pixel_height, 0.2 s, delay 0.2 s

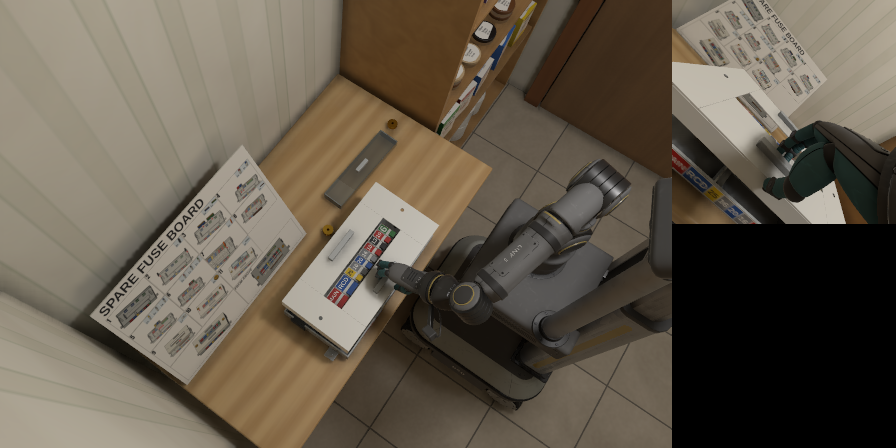R 143 1187 342, -20 96 18, -77 -27 58, 28, tips 12 18 104, 20 58 106, 5 59 105. Base. Camera 1290, 2 93 37, 100 -3 0

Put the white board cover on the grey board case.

R388282088503498500485t502524493i498486496m500489496
